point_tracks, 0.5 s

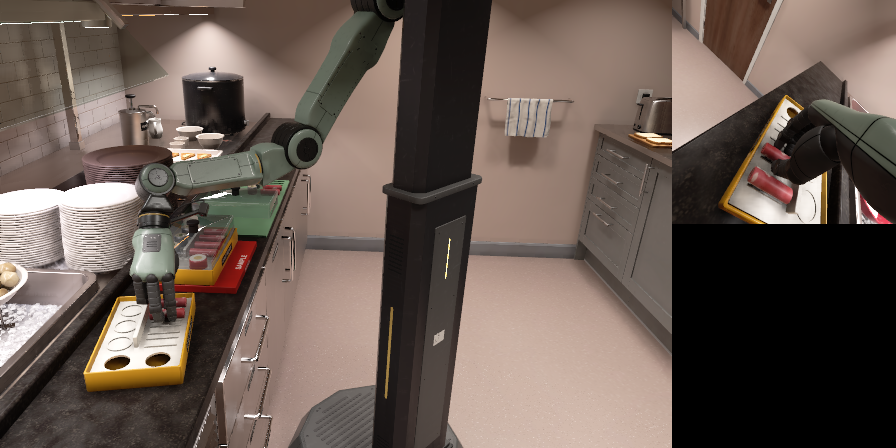R -344 173 1073, -2 93 37, 15 37 -92, 17, tips 20 38 149, 31 73 151, 8 74 150, -13 50 72. Base. Camera 1510, 2 -93 -37
0: (159.8, 254.8, 1.028)
1: (167.2, 303.6, 1.090)
2: (164.6, 313.0, 1.056)
3: (0.020, 0.038, 0.149)
4: (0.031, 0.073, 0.151)
5: (0.008, 0.074, 0.150)
6: (-0.013, 0.050, 0.072)
base: (0.000, 0.000, 0.000)

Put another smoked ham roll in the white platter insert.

0: (159.8, 254.8, 1.028)
1: (167.4, 302.8, 1.093)
2: (164.3, 313.9, 1.053)
3: (0.020, 0.034, 0.149)
4: (0.031, 0.077, 0.151)
5: (0.008, 0.079, 0.150)
